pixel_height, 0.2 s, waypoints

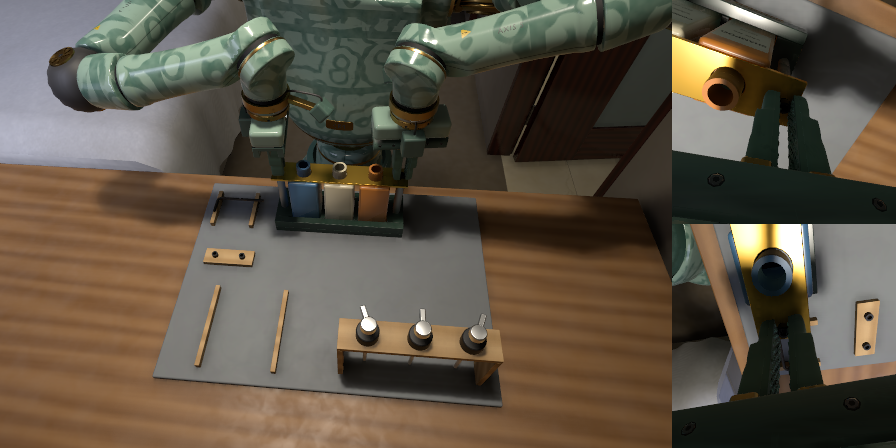R -107 543 508, 0 100 -1, 0 -1 -100, 9. L 104 543 491, 0 100 0, 100 0 4, 9. Base. Camera 695, -1 82 58, 100 1 0

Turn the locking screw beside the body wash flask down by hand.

R277163152499555499492 L401170152500554500491 B500500500
